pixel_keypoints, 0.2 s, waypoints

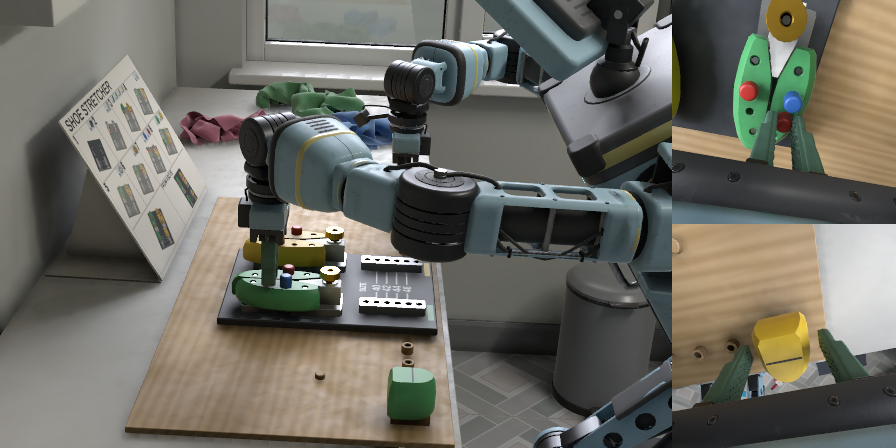R 123 -60 1927, -4 92 39, 5 -39 92, 72. L -98 73 1527, -4 92 39, -4 39 -92, 16. Base. Camera 757, 3 -92 -39

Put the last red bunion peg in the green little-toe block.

R569365502 L434465501433582506433573497 B500500500
